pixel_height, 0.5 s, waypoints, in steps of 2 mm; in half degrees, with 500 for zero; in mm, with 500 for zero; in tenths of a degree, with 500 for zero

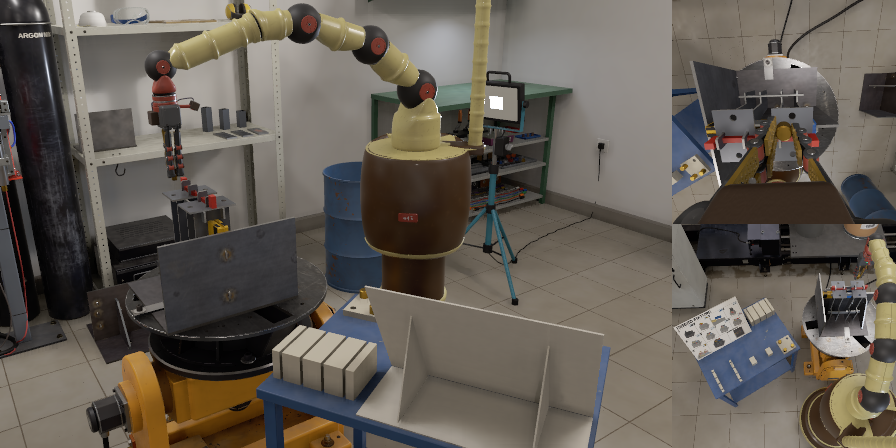R -459 444 1682, 2 100 0, -55 1 83, 23. Base. Camera 1439, 0 34 94, 100 1 0

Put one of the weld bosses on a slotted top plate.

R170179480500501502477 B500500500
